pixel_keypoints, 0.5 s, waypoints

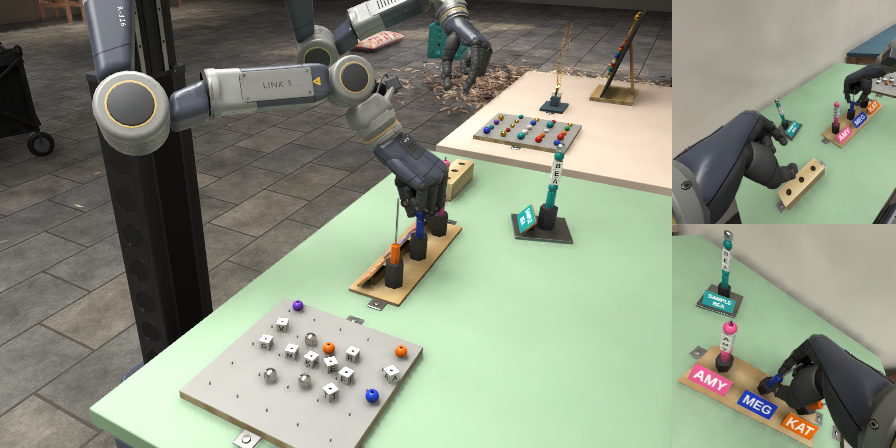R 137 -19 912, 7 82 57, 87 23 -43, 5, tips 15 31 124, 16 59 126, 6 43 73, -10 40 64, -21 39 58. L 241 -277 1132, -21 97 11, -63 -22 74, 18, tips 15 -23 124, 15 -71 126, 6 -43 74, -10 -40 66, -21 -39 59. Base. Camera 487, 0 -88 -47

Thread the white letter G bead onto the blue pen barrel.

R578324447568431453587437450t500498500i499507500m500500501r500500501l500500501 L634200500613290498626291502t500500500i500501499m500500500r500500500l500500500 B500500500
